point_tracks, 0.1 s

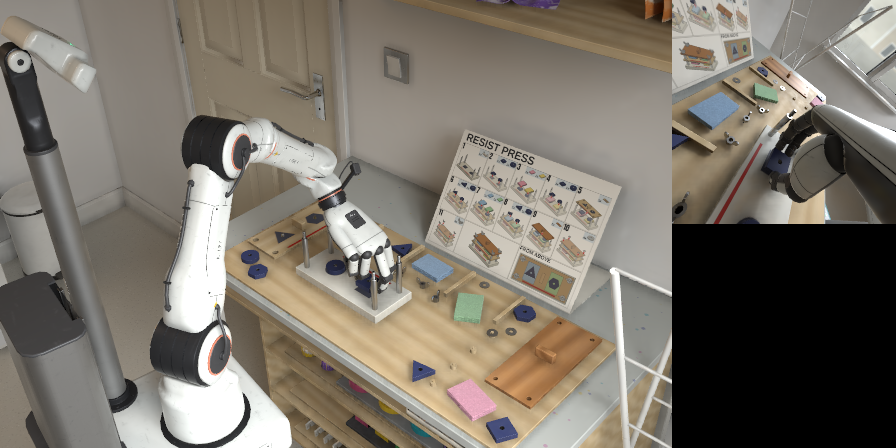R 75 123 1816, 6 83 56, 70 37 -61, 39, tips 21 36 176, 34 97 178, 9 96 178, -14 61 80, -31 60 72. Base. Camera 1185, -5 -83 -56
0: (365.7, 233.9, 1.749)
1: (358.3, 271.6, 1.834)
2: (377.0, 282.2, 1.798)
3: (0.021, 0.036, 0.176)
4: (0.034, 0.097, 0.178)
5: (0.009, 0.096, 0.178)
6: (-0.014, 0.061, 0.080)
7: (-0.031, 0.060, 0.072)
base: (0.000, 0.000, 0.000)

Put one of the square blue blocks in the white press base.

0: (365.7, 235.8, 1.751)
1: (360.6, 274.8, 1.832)
2: (374.6, 282.7, 1.805)
3: (0.022, 0.049, 0.173)
4: (0.033, 0.092, 0.177)
5: (0.008, 0.089, 0.175)
6: (-0.015, 0.061, 0.079)
